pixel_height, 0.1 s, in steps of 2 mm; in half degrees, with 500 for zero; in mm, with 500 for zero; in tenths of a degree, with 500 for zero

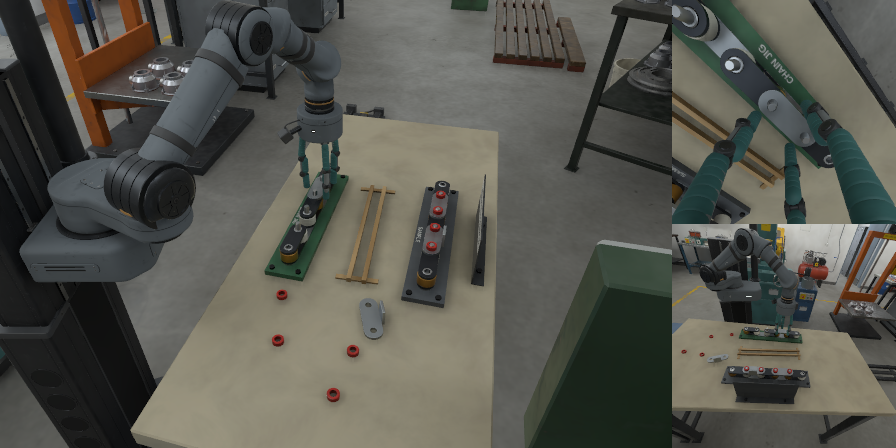R -38 664 992, 0 100 0, -97 0 26, 62. Base. Camera 1581, 0 62 78, 100 1 0

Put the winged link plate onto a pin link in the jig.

R321181463500500500500 B500500500
